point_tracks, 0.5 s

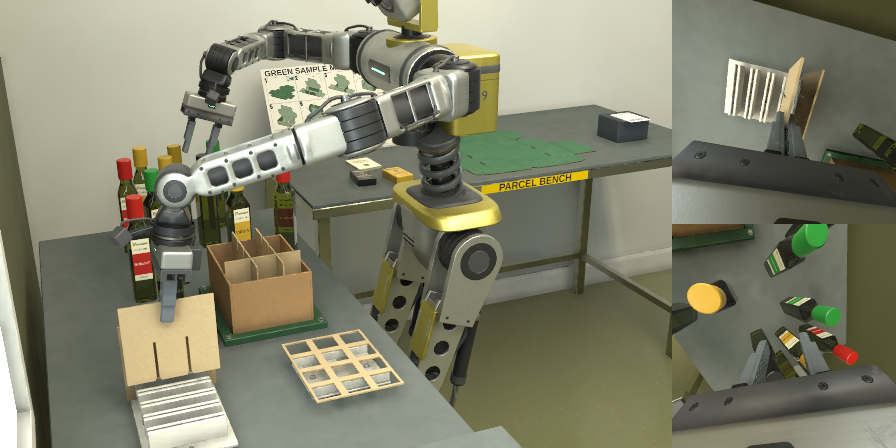R -312 -168 1886, -29 93 23, -89 -18 -41, 42. L -269 141 1327, -12 96 27, -34 -29 89, 2. Base. Camera 1522, -3 -94 -35
0: (210.4, 97.5, 1.859)
1: (209.7, 151.7, 1.898)
2: (183.1, 145.6, 1.873)
10: (171.0, 240.2, 1.295)
11: (164.6, 309.4, 1.337)
12: (166.8, 314.8, 1.317)
base: (0.000, 0.000, 0.000)

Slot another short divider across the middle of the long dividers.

0: (210.3, 97.4, 1.859)
1: (209.6, 151.7, 1.899)
2: (183.0, 145.6, 1.873)
10: (193.1, 169.7, 1.292)
11: (185.9, 241.4, 1.333)
12: (188.2, 245.4, 1.315)
